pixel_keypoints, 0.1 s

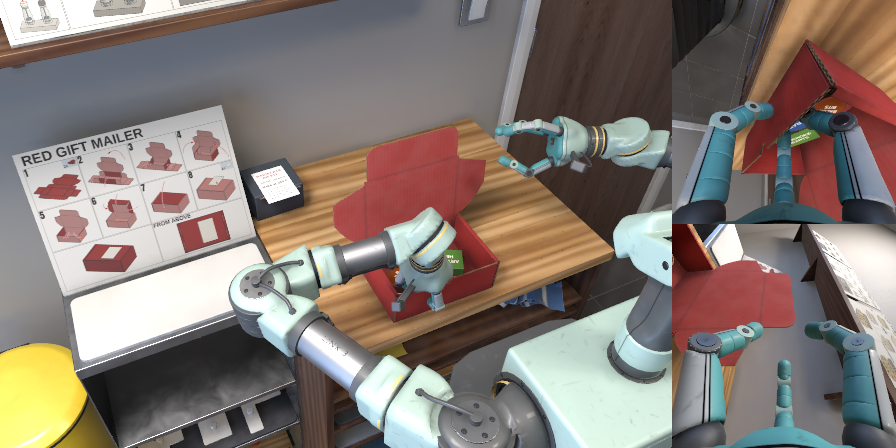R 330 -160 1180, -100 -1 2, 0 -99 -15, 56, tips 0 -36 146, 31 18 146, -32 19 146. L 176 130 1191, 13 46 88, -98 -5 17, 28, tips 0 19 147, 19 -11 147, -21 -12 147. Base. Camera 981, -1 -72 -69

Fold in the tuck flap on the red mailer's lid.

R708374503645400503647346504t500500500i500500500m500500500 L589561500579597499599600501t500494500i495503500m504502500 B500500500
